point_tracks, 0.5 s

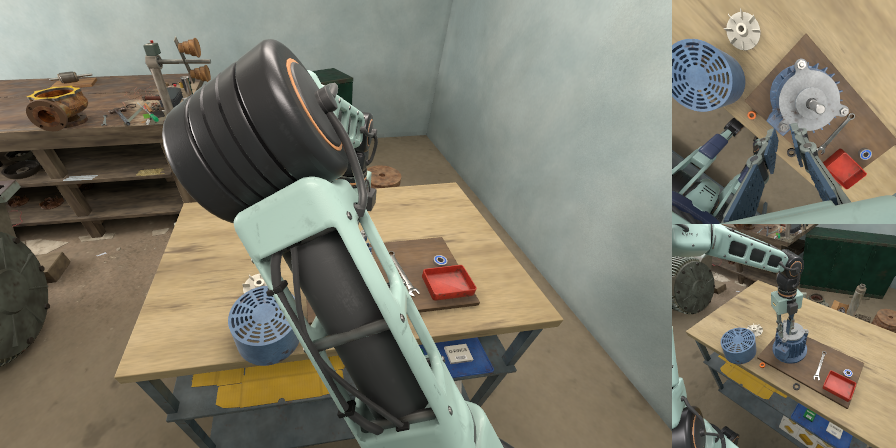R 29 54 715, 1 77 64, 38 -60 70, 24. Base. Head -7 40. Camera 709, 0 -76 -65
0: (348.5, 204.4, 0.638)
1: (344.2, 252.5, 0.700)
2: (350.9, 240.2, 0.731)
base: (0.000, 0.000, 0.000)
head: (-0.114, 0.705)

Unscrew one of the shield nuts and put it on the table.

0: (348.2, 214.8, 0.656)
1: (344.0, 260.8, 0.718)
2: (350.6, 248.4, 0.749)
head: (-0.113, 0.704)
